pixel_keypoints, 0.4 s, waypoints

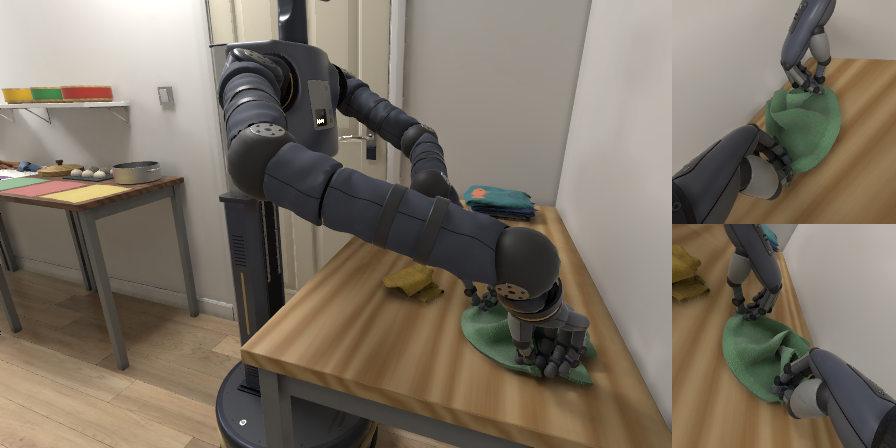R 268 192 518, 5 94 34, 77 -26 58, 0, tips 16 53 119, 26 48 123, 5 56 125, -13 50 122, -28 52 109. L 258 139 676, 5 95 30, -80 -14 58, 0, tips 16 -44 121, 20 -60 125, 4 -57 124, -12 -54 122, -28 -57 109. Base. Camera 1172, -2 -95 -32

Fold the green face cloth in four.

R698567477682690478689680478t502516491i494491496m500491496r500499500l500498500 L640498500631591499642594499t503478489i499517493m500508497r500499500l500499500 B500500500
